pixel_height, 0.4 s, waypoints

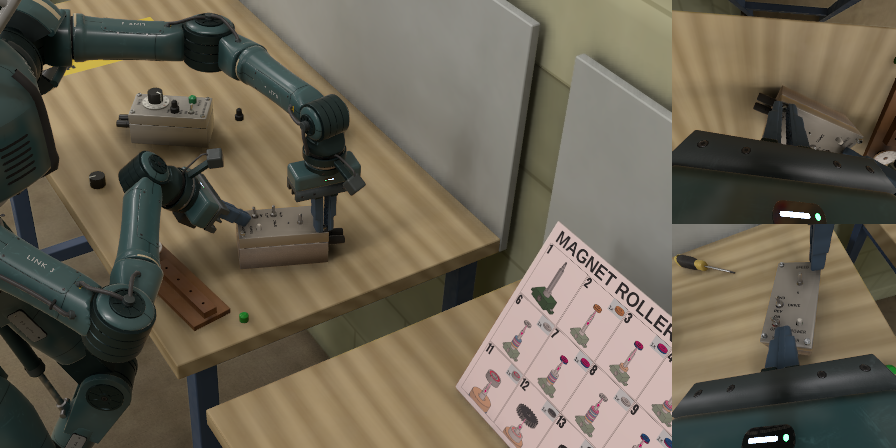R -135 1165 1458, 67 66 34, 46 0 -89, 0. L 2 1166 1449, 0 100 0, -93 0 -36, 8. Base. Camera 1247, 1 63 78, 100 -2 0

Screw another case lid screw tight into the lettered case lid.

R240221073499500502501 L323222080500602500497 B500500500
